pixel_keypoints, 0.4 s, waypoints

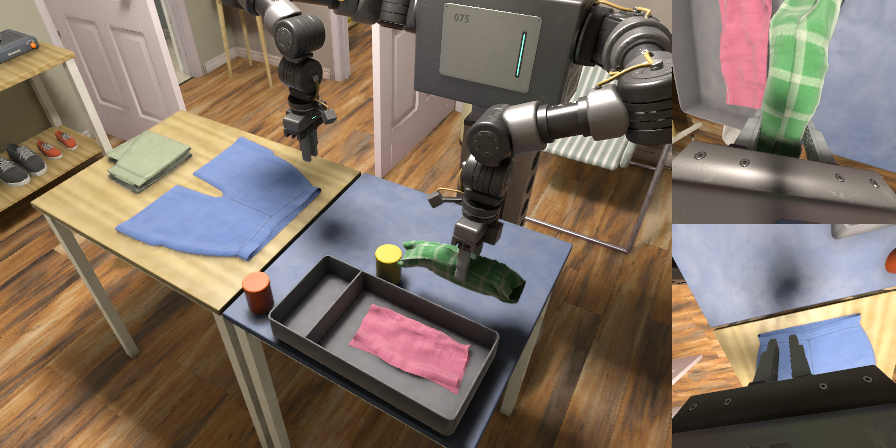R -63 -170 1238, 7 74 67, -55 58 -59, 16. L 260 84 1018, -4 84 55, 58 -42 69, 50. Camera 913, -7 -74 -67

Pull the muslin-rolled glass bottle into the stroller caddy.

R468328500 L605528456599599449585621447
